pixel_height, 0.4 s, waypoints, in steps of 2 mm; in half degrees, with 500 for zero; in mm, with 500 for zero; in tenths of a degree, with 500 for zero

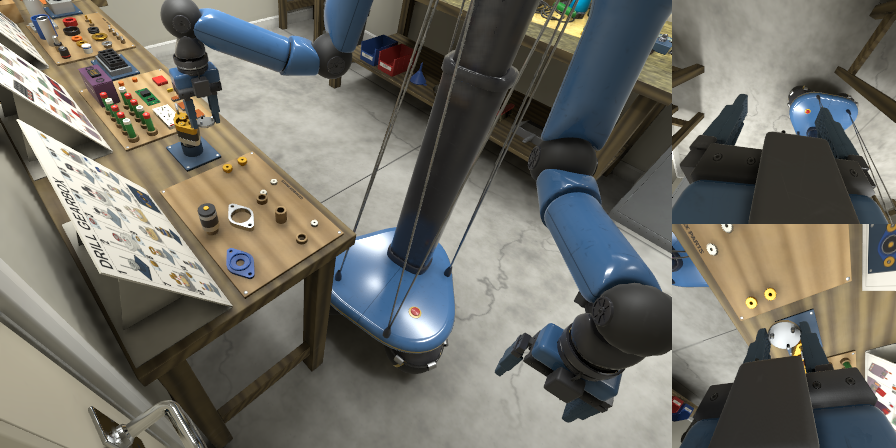R -276 523 772, 2 100 -3, -85 0 -53, 42. L 345 560 183, 0 100 0, -79 0 61, 94. Base. Camera 1484, 6 75 66, 100 -7 0

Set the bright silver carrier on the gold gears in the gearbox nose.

R181101482503501502488 L535386462 B500500500
